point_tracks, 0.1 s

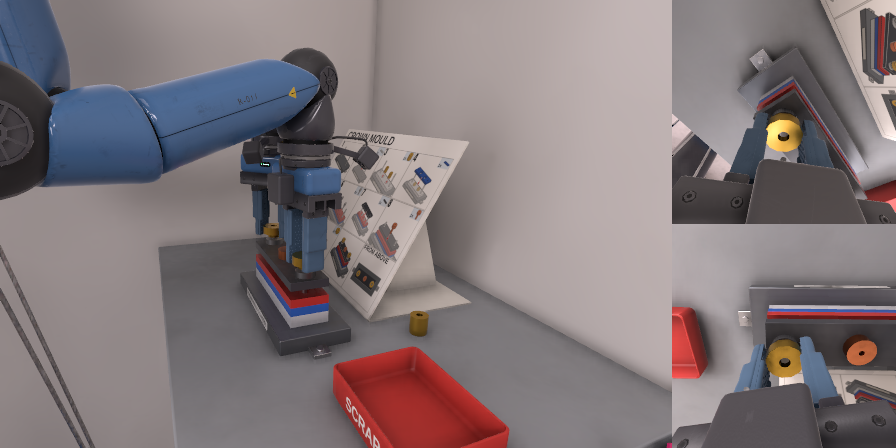R -42 45 558, -3 97 25, -57 -22 79, 33. L -104 6 695, -3 97 25, 93 12 -34, 33. Base. Camera 1159, 3 -97 -26
0: (304.6, 166.5, 0.527)
1: (314.2, 262.2, 0.537)
2: (293.8, 250.8, 0.579)
10: (272.2, 154.1, 0.665)
11: (286.9, 228.6, 0.686)
12: (259.0, 224.8, 0.704)
base: (0.000, 0.000, 0.000)

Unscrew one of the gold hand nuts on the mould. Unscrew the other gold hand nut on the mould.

0: (307.1, 166.8, 0.527)
1: (319.6, 263.4, 0.534)
2: (293.4, 250.2, 0.582)
10: (274.2, 153.8, 0.664)
11: (291.8, 228.5, 0.686)
12: (257.6, 224.3, 0.704)
